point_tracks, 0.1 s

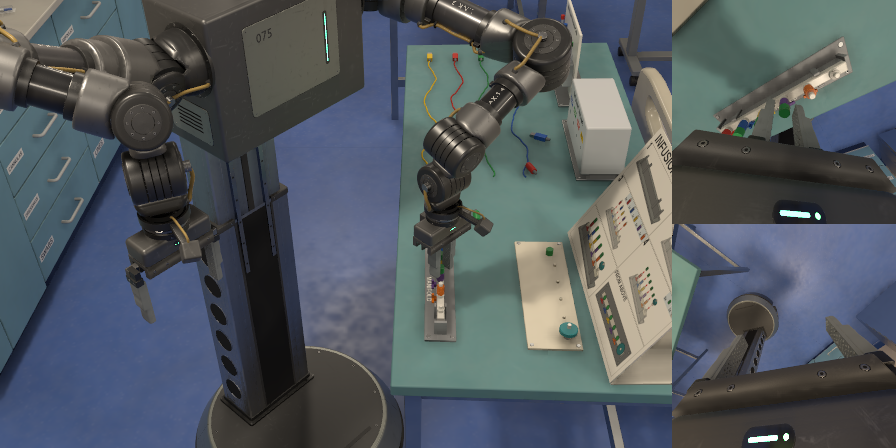R -222 98 1187, 6 79 62, -70 47 -53, 110. L 204 82 1585, 6 78 62, -75 44 -49, 26. Camera 1138, -6 -79 -62
0: (166.3, 225.7, 1.113)
1: (216.7, 268.2, 1.222)
2: (144.4, 314.3, 1.153)
10: (441.9, 216.2, 1.511)
11: (432.2, 270.8, 1.574)
12: (448.4, 259.8, 1.596)

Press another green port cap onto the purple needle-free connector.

0: (166.4, 225.8, 1.114)
1: (216.8, 268.3, 1.222)
2: (144.5, 314.4, 1.153)
10: (441.8, 215.9, 1.510)
11: (432.2, 270.5, 1.573)
12: (448.4, 259.4, 1.596)
